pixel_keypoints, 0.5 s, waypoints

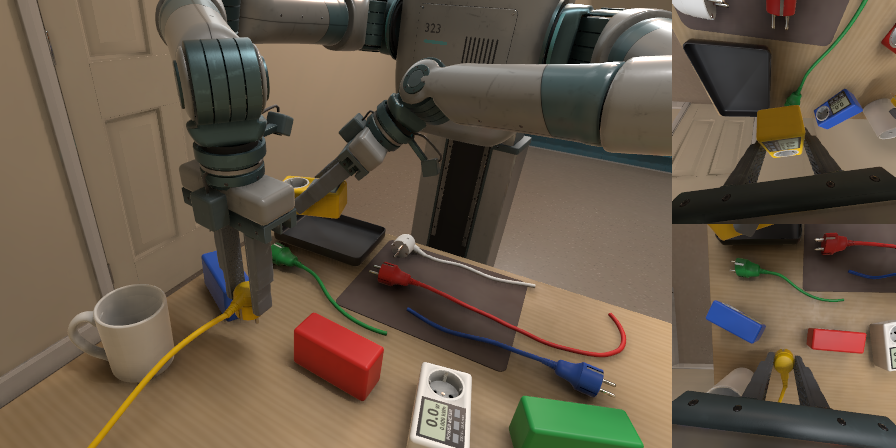R -109 88 513, -2 84 54, 80 34 -50, 36. L -48 -49 695, -69 50 52, -27 49 -83, 60. Camera 434, 5 -87 -49

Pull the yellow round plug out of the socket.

R403493511407609492418618527 L538425627484480646501459619
